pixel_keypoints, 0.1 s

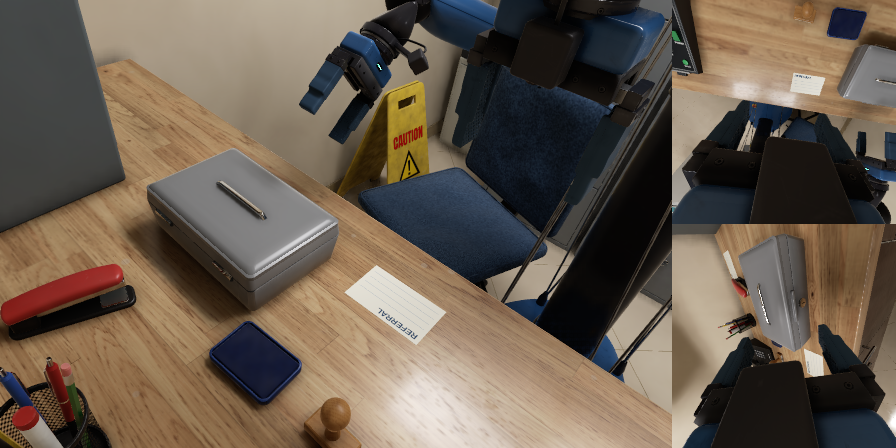R -15 -158 726, -57 82 1, 40 26 88, 94. L 154 -57 397, -7 74 67, -72 -51 47, 94. Camera 533, 7 -74 -67

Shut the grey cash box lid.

R540219483479292487511344489 L742171501
